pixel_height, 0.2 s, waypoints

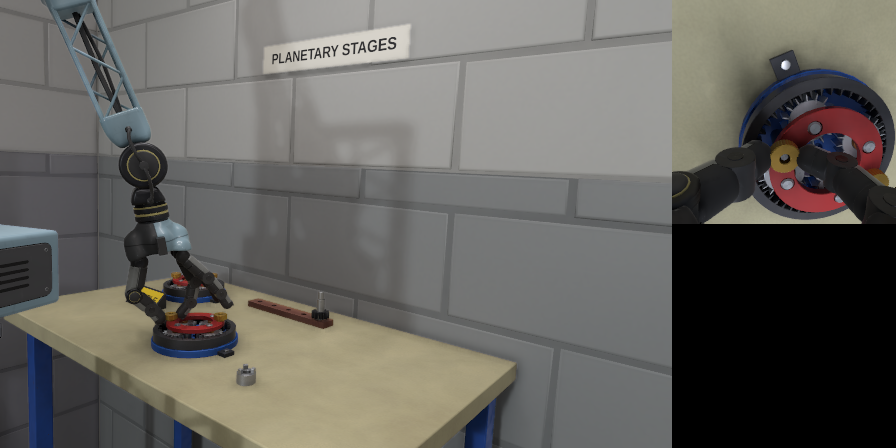R -303 284 921, 16 98 8, 87 -18 46, 17, tips 0 -21 175, 30 100 174, 0 20 178, -30 102 173. Base. Camera 348, 1 11 99, 100 -5 0

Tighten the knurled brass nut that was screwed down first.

R169309064500505500486t500528487i500498501m500459477r500493503 B500500500
